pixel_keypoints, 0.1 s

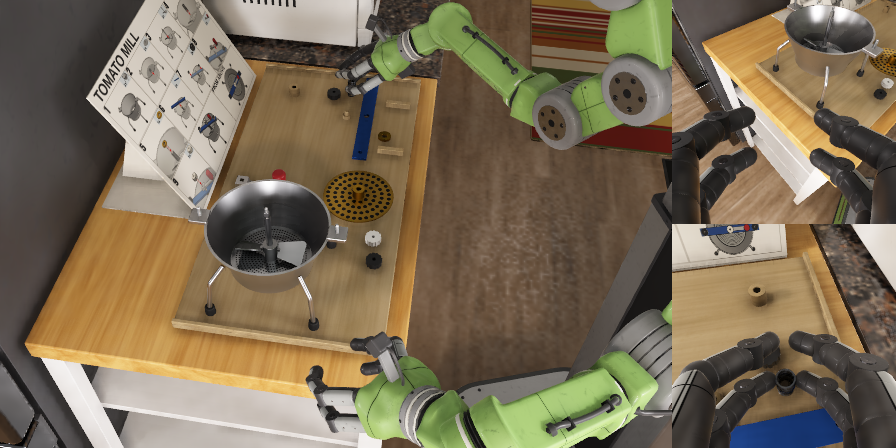R 26 -304 1506, -73 24 64, 31 -72 62, 6, tips 18 -11 147, 18 12 147, -18 17 148, -18 -14 148. L 10 178 878, -51 -11 85, 78 -47 41, 44, tips 18 30 146, 18 -30 146, -18 -30 146, -18 30 146. Base. Camera 1003, 0 -65 -76

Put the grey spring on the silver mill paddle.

R557246500510284501512275499t500505500i500495500m500499499r500501499 L566766500529695501485743499t500501500i500500501m500500501r500500501 B500500500
